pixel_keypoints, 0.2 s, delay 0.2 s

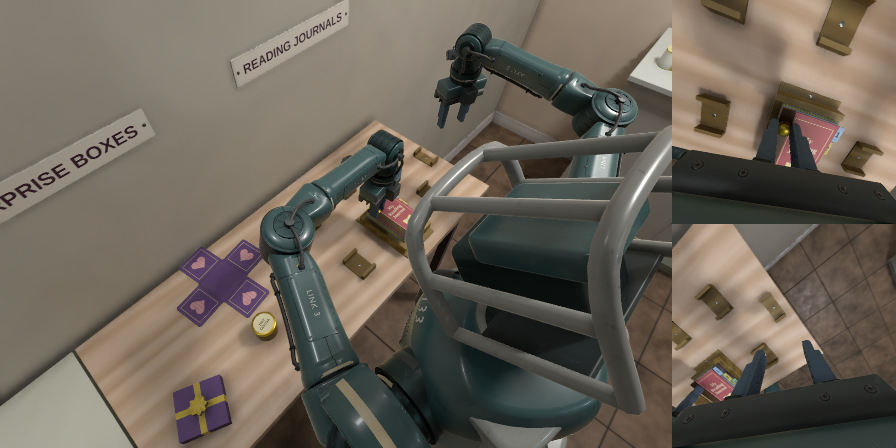R 303 -274 970, 3 57 82, 92 -34 20, 51. L 104 -37 934, 1 57 82, 61 -66 45, 17. Base. Camera 822, -1 -57 -82

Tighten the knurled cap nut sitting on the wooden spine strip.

R625283500 L544430499546477491534477509
